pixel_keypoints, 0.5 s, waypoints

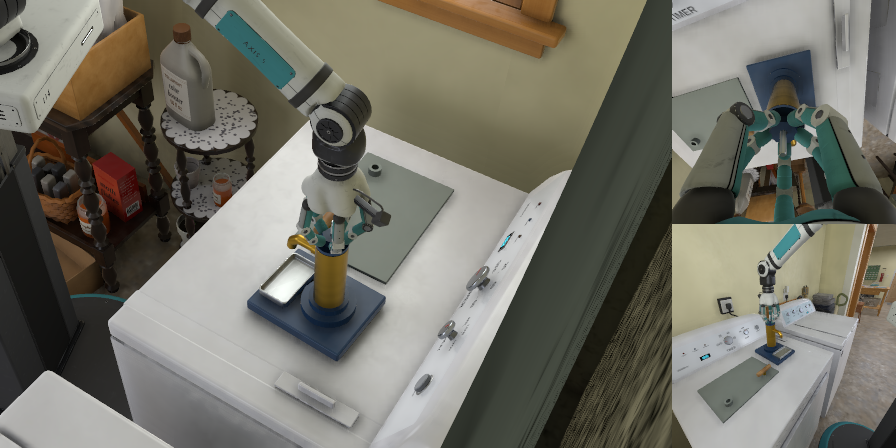R -5 18 1315, -5 68 73, -98 -17 10, 27, tips 0 -21 145, 19 -6 145, 12 17 145, -13 19 146, -21 -8 146. Base. Camera 1190, 5 -68 -73

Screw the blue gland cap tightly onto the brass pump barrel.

R499435500512517501480512498t500497500i503500500m501502500r498502500l497500500 B500500500
